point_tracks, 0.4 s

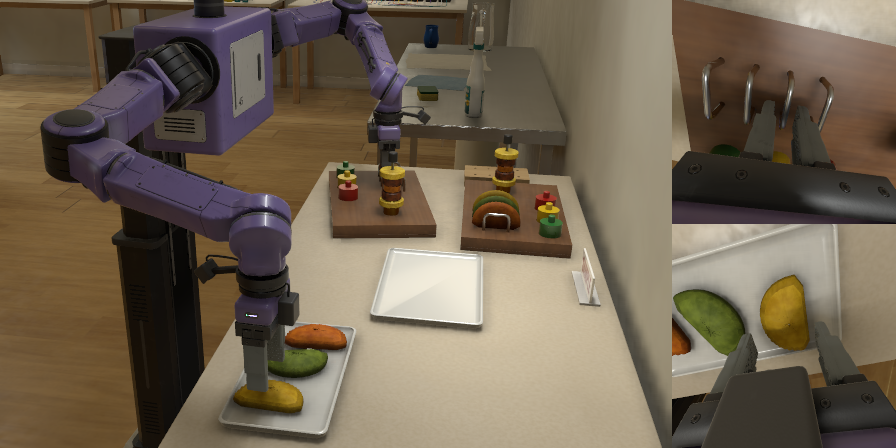R -97 198 1051, 0 92 38, -23 37 -90, 65. L 122 -123 1810, 1 92 39, 3 39 -92, 22. Base. Camera 649, 1 -92 -39
0: (262.1, 288.8, 1.005)
1: (274.3, 349.5, 1.089)
2: (255.3, 382.7, 1.013)
10: (386.9, 123.0, 1.764)
11: (386.8, 174.6, 1.791)
12: (385.2, 168.9, 1.829)
base: (0.000, 0.000, 0.000)

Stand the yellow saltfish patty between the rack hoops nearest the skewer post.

0: (260.4, 307.4, 1.016)
1: (272.1, 365.9, 1.100)
2: (253.8, 400.2, 1.023)
10: (390.2, 98.5, 1.749)
11: (390.1, 150.8, 1.776)
12: (388.3, 145.6, 1.815)
